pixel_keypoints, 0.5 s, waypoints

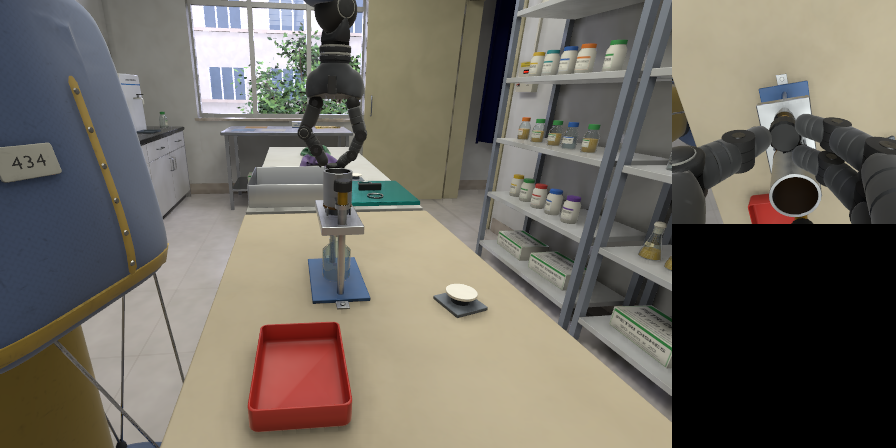R -5 -137 733, -2 94 34, 99 5 -9, 19, tips 0 -23 176, 15 19 177, -15 19 177. Base. Camera 368, 2 -94 -34

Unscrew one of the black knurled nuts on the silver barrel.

R498304498489394523504399472t500494500i500508501m500508501 B500500500
